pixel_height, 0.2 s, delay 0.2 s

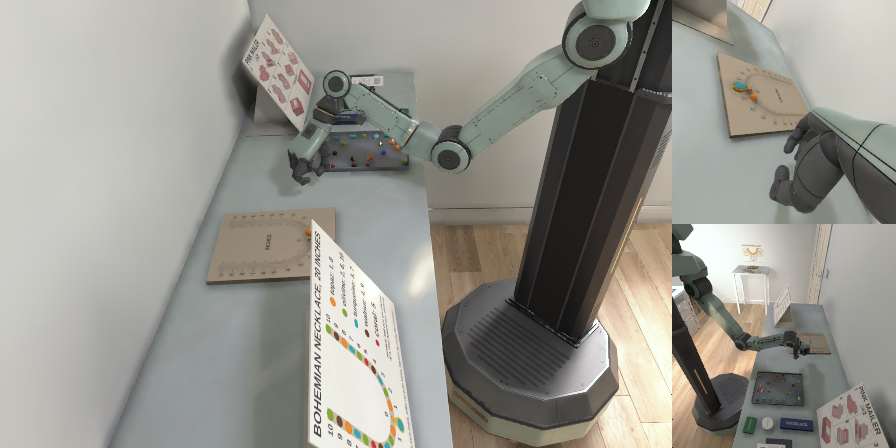R -128 801 1124, -5 100 5, -73 0 -68, 11, tips 22 35 129, 23 78 131, 8 52 90, -13 48 80. Base. Camera 859, -5 65 76, 100 8 0

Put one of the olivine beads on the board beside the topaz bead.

R316158056503477504499i500499500m500500500r500500499 B500500500
